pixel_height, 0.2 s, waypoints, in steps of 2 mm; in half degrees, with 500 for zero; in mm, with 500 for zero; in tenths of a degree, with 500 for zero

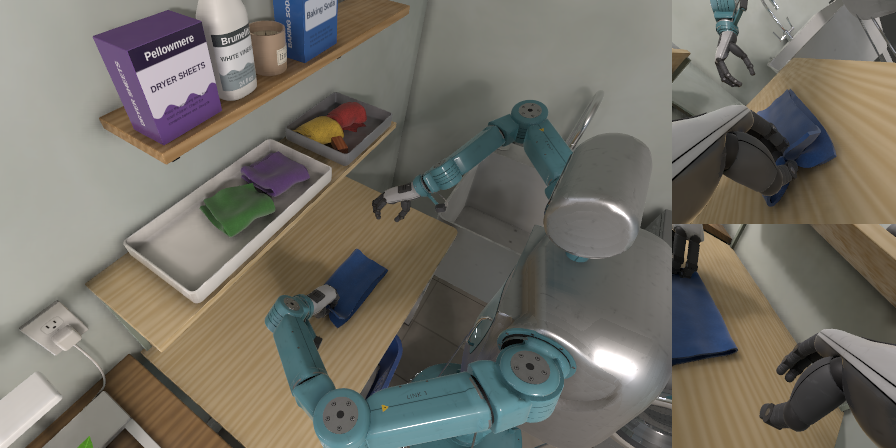R 185 825 765, -15 99 2, -98 -15 11, 42, tips 15 18 124, 21 75 125, 4 76 125. L 2 911 490, 12 98 17, -58 21 -79, 4, tips 17 -42 120, 21 -59 123, 4 -63 123. Base. Camera 1787, 2 75 66, 100 -3 0

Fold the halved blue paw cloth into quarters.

R387216481500500500501t500500500i500500500m500500500 L327308438503500498496t501490497i500508498m500505500
